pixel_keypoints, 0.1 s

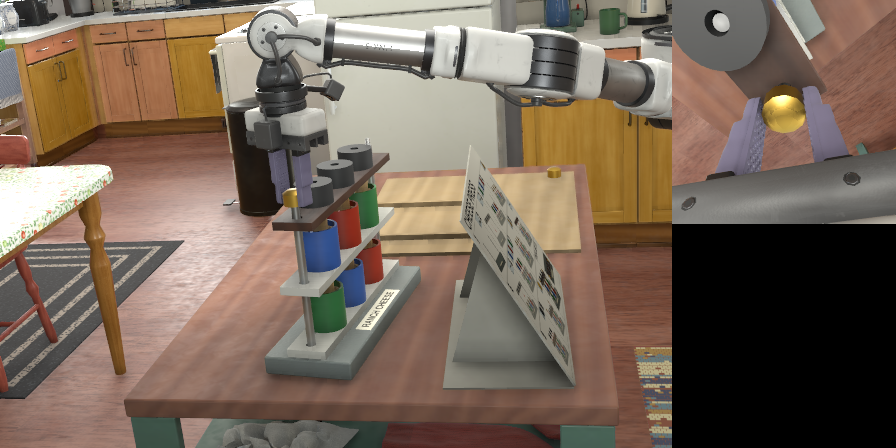R -58 -40 1318, 10 94 32, 75 14 -65, 30. Base. Camera 1501, -10 -94 -31

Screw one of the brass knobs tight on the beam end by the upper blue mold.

R447330500450452503464462498 B500500500
